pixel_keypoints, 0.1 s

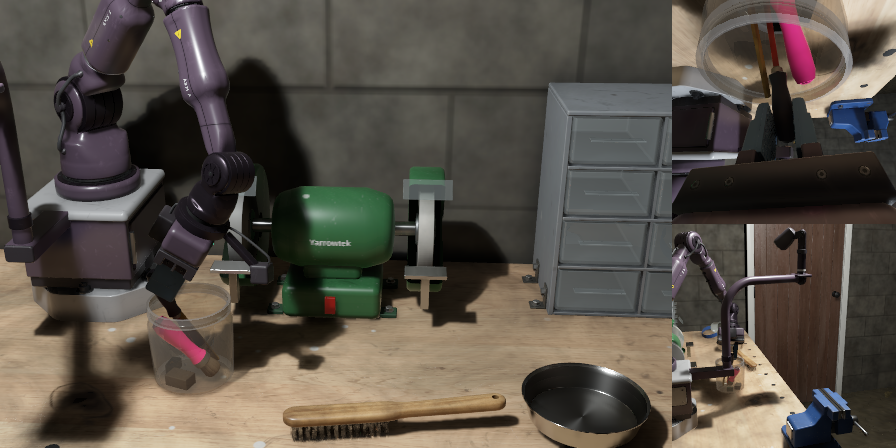R -219 74 1085, -50 74 45, -12 46 -88, 20. Camera 617, -1 -93 -38

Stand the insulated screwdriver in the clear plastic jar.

R371482500333579492329591509
